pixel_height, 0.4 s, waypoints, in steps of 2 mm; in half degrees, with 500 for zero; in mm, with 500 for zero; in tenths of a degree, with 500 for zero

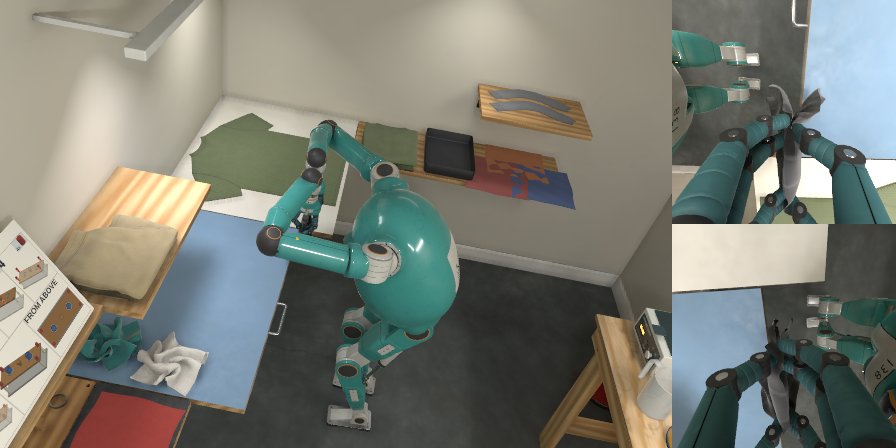R 84 1383 1701, 1 100 -3, 99 -1 -16, 0, tips 0 -11 145, 12 2 145, -12 0 147. L 70 1383 1588, 1 100 2, -99 0 17, 0, tips 0 14 145, 12 -2 145, -12 0 147. Base. Camera 2351, 8 64 76, 99 -13 0

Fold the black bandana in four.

R311209485500501500500t500512494i500493496m500489494 L306229485499501501501t500486494i500509496m500512494 B457500501
